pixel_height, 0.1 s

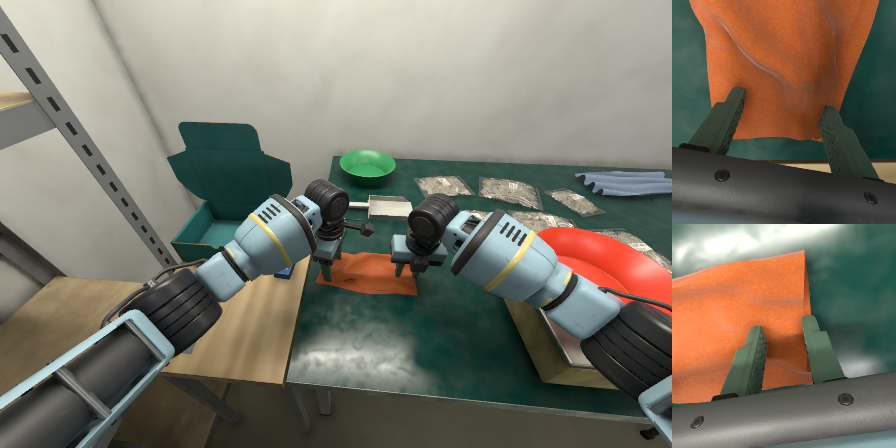R 178 502 376, -2 99 13, 100 3 -8, 32. L -8 501 395, 5 100 -1, -32 1 -95, 64. Base. Head 5 42. Camera 517, 0 67 74, 100 0 0

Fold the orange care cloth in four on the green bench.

R406272012500500500497 L331265014500501500500
